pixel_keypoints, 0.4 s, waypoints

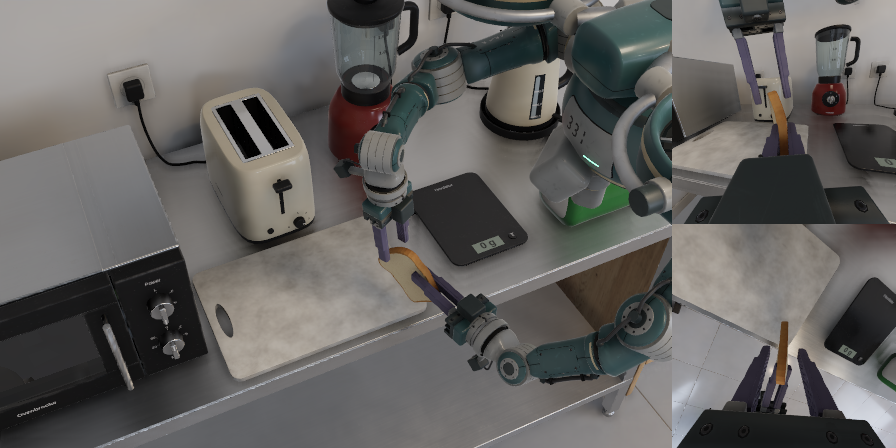R 98 36 1366, 13 62 77, 65 -64 40, 40. L 149 90 1375, -61 -57 55, 79 -48 38, 9. Camera 1185, -3 -68 -73

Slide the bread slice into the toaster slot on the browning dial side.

R549479516545562515566528515 L634642500592569501577584499
